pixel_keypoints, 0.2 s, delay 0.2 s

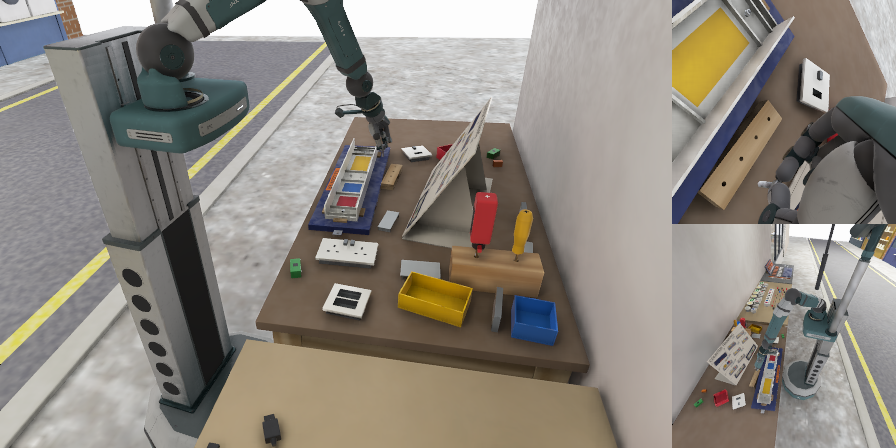R 150 -224 1388, 24 95 21, 42 -29 86, 0, tips 17 35 106, 19 54 108, 6 44 65. Base. Camera 688, -3 -84 -54

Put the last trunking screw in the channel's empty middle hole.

R517340519524397517527395523t501504498i500498499m500501500 B500500500
